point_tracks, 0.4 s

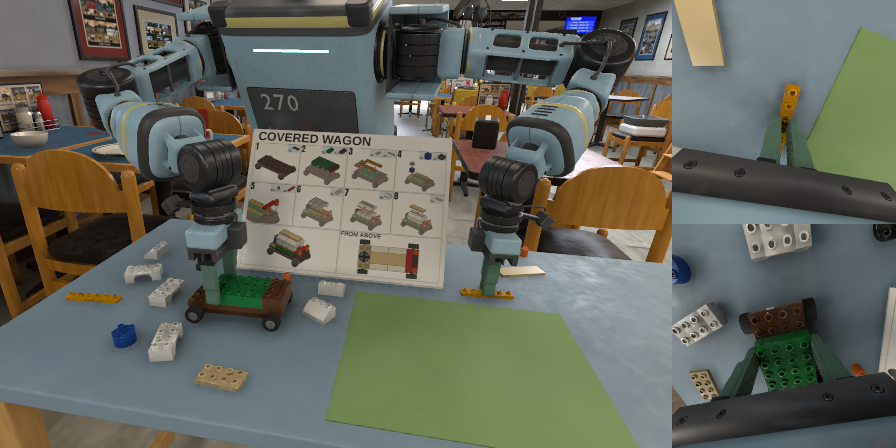R -192 104 675, -2 93 37, 14 -37 92, 62. L 284 118 749, -2 93 36, -9 36 -93, 9. Base. Camera 401, 2 -93 -37
0: (214.5, 218.0, 0.631)
1: (210.9, 297.4, 0.637)
2: (230.5, 272.6, 0.713)
10: (497.5, 226.6, 0.705)
11: (488.4, 289.8, 0.736)
12: (484.5, 282.1, 0.762)
base: (0.000, 0.000, 0.000)

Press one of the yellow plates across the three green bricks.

0: (214.4, 226.1, 0.637)
1: (211.9, 302.8, 0.649)
2: (229.1, 280.6, 0.715)
10: (497.8, 227.2, 0.703)
11: (488.1, 289.5, 0.737)
12: (485.3, 284.0, 0.756)
